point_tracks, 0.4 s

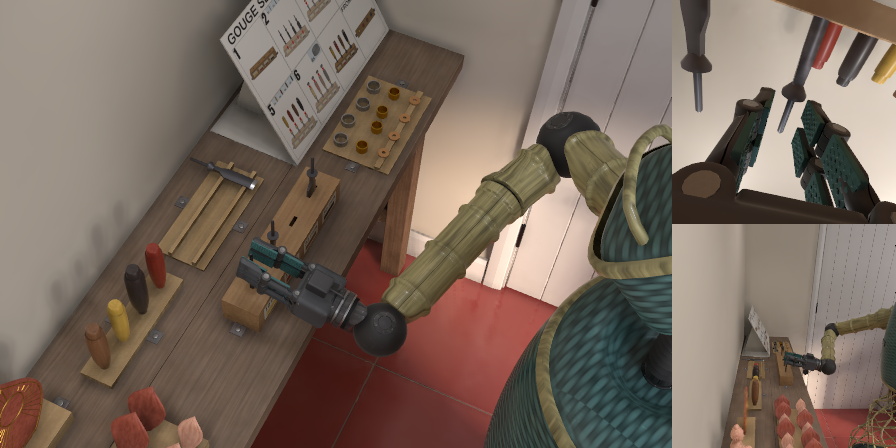R -131 60 1620, -88 -48 6, -43 73 -54, 30. Base. Camera 1497, 3 -58 -81
0: (318.8, 295.7, 1.613)
1: (261.0, 248.6, 1.634)
2: (246.4, 271.6, 1.607)
base: (0.000, 0.000, 0.000)

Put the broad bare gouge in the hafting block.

0: (317.8, 272.7, 1.574)
1: (258.1, 226.6, 1.600)
2: (243.1, 249.8, 1.573)
